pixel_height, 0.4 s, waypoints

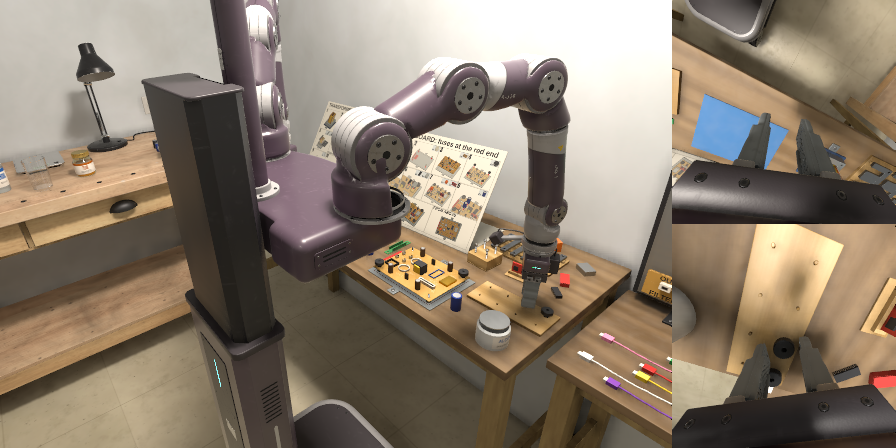R 409 641 813, -1 100 -1, 37 1 93, 37. L -188 521 1267, 0 100 -1, -82 1 58, 33. Base. Camera 678, -2 47 88, 100 5 0

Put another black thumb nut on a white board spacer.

R527298029500500500463 L283182157 B500500500
